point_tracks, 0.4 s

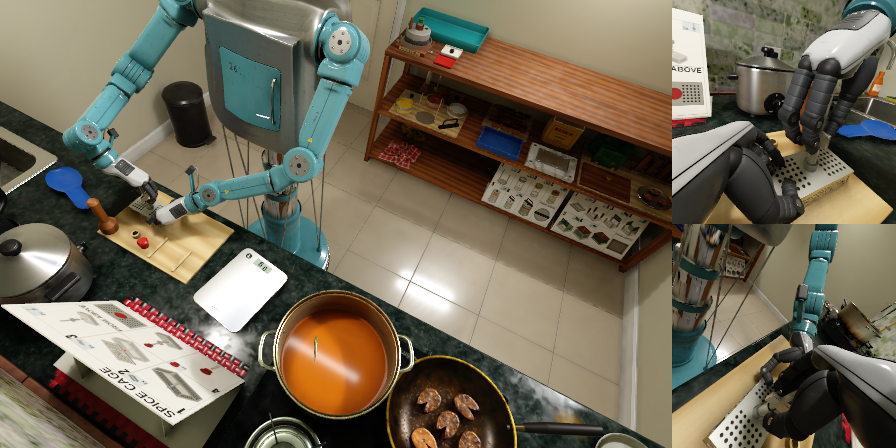R -570 -84 1110, -9 60 80, 93 34 -15, 29, tips 15 23 125, 24 67 125, 6 68 125. L -543 -35 1149, -66 1 76, 60 -61 52, 11, tips 17 -29 106, 17 -65 108, 6 -44 74. Base. Camera 1841, 9 -60 -80
0: (130.0, 165.8, 1.014)
1: (137.1, 192.0, 1.114)
2: (151.1, 197.4, 1.106)
3: (0.015, 0.023, 0.125)
4: (0.024, 0.067, 0.125)
5: (0.006, 0.068, 0.125)
10: (171.7, 210.4, 1.058)
11: (163.3, 208.9, 1.157)
12: (155.0, 214.8, 1.141)
13: (0.017, -0.029, 0.106)
14: (0.017, -0.065, 0.108)
15: (0.006, -0.044, 0.074)
base: (0.000, 0.000, 0.000)

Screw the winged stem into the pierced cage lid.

0: (129.7, 166.0, 1.013)
1: (140.2, 192.0, 1.114)
2: (147.7, 197.7, 1.104)
3: (0.015, 0.031, 0.125)
4: (0.024, 0.058, 0.126)
5: (0.006, 0.060, 0.125)
10: (172.5, 211.4, 1.061)
11: (164.5, 209.7, 1.161)
12: (155.5, 216.1, 1.143)
13: (0.015, -0.027, 0.107)
14: (0.016, -0.066, 0.108)
15: (0.006, -0.044, 0.075)
